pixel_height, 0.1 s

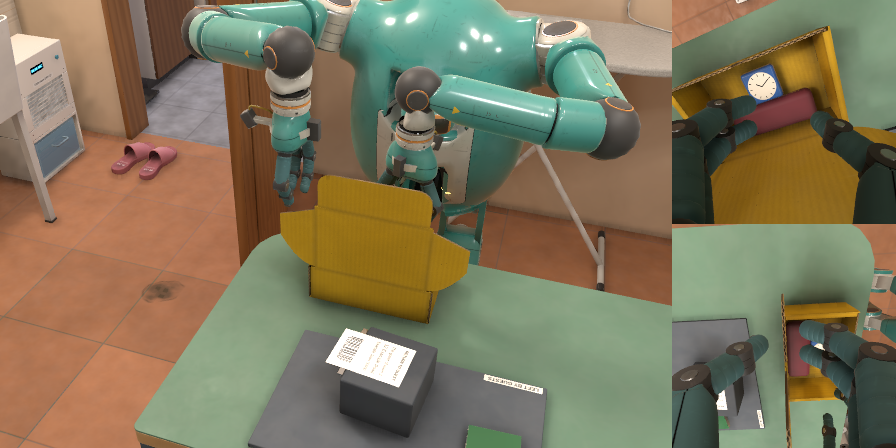R -61 618 931, 0 100 1, 31 -1 95, 25, tips 0 -22 145, 12 21 146, -12 21 146. L 130 688 957, 0 100 0, 75 0 -66, 45, tips 0 31 146, 12 -31 147, -12 -31 147. Base. Camera 844, 1 59 81, 100 -1 0

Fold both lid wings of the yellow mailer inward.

R292189226500500500501t500500500i500501500m500501500 L429202204500541500488t500496499i500503499m500503499 B500500500
